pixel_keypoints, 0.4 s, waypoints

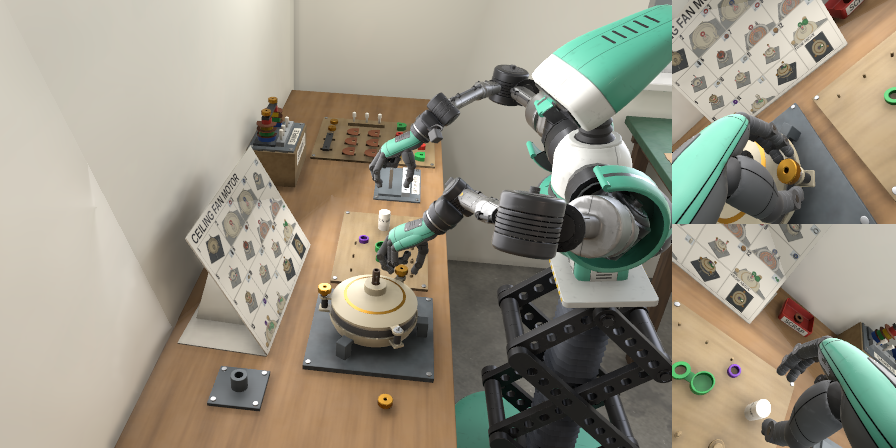R 143 -105 1671, -3 86 52, -99 -8 7, 51, tips 15 14 124, 23 80 125, 6 80 125, -10 40 66, -22 39 60. L 145 94 1436, -3 85 52, 99 11 -13, 34, tips 15 -22 124, 24 -72 126, 7 -72 125, -10 -41 66, -22 -40 59. Base. Camera 926, 3 -85 -52

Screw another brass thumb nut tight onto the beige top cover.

R559371500568438500543435500t500501500i500500500m500499500r500500500l500500500 L570492501574555516555570486t500500500m500500500r500500500l500500500 B500500500
